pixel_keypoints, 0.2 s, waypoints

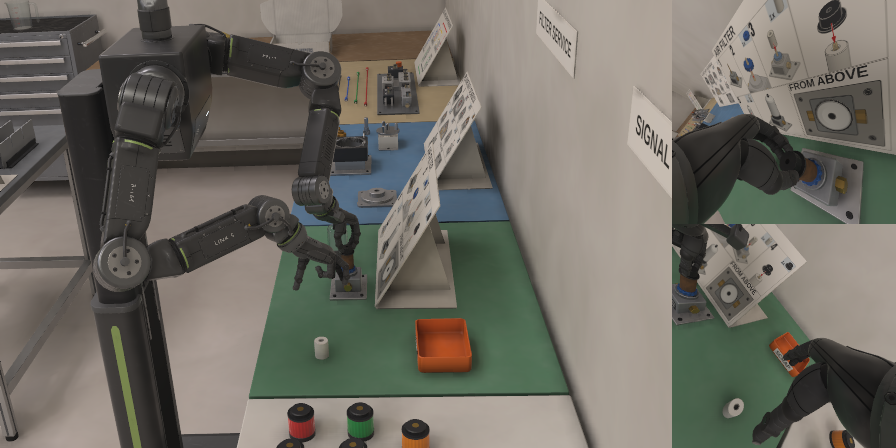R -33 120 1685, 5 90 43, 97 -14 19, 81, tips 13 -11 103, 20 89 104, 5 90 105, -8 34 56, -18 33 50. L 27 55 1976, 5 91 42, -67 34 -66, 20, tips 11 -22 104, 19 -55 105, 6 -54 104, -8 -36 47, -18 -35 43. Base. Camera 1002, -5 -90 -42

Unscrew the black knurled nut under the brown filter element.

R480507500t500500500r500500500l500500500 L508464499509535501510529499t505481495i499508498m500506498r500499500l500500500 B500500500
